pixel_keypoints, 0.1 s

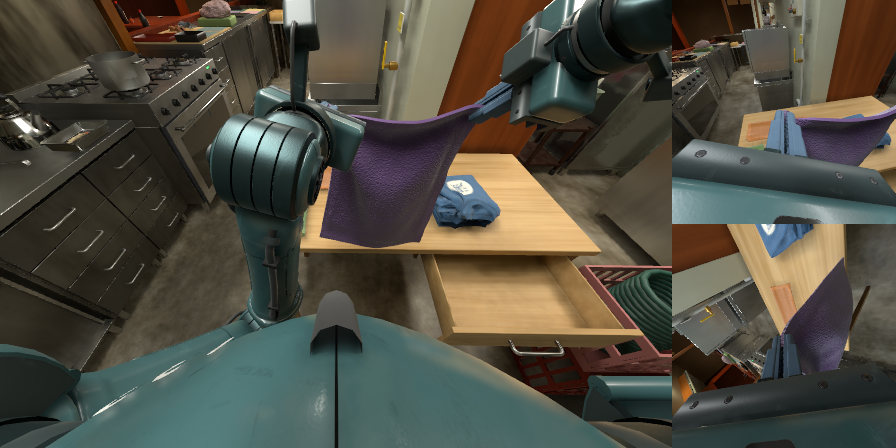R 211 -163 326, -15 -1 99, -14 99 -1, 3. L -12 -161 323, 16 -59 79, 93 35 7, 3. Base. Head 0 49. Camera 1349, 0 -66 -75

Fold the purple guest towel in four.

R745238499644322499642341500 L468366500497336499484329500 B500500500 E500500
